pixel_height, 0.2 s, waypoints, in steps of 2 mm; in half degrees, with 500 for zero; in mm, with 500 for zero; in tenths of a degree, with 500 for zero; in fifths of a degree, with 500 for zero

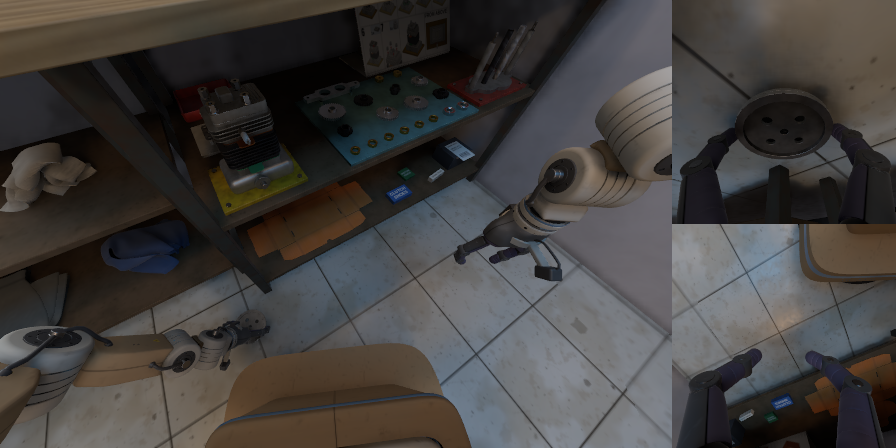R 293 426 186, 0 100 1, -100 0 -3, 50, tips 0 -34 146, 0 33 147. L -293 828 115, 4 94 34, -99 0 13, 106, tips 0 62 146, 0 -61 147. Base. Head -6 57. Camera 853, 0 84 54, 100 0 0

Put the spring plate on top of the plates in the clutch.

R478258214500500500501t500500500i500501500 L249325012500500500483t500494500i500499500 B500500500 E499500
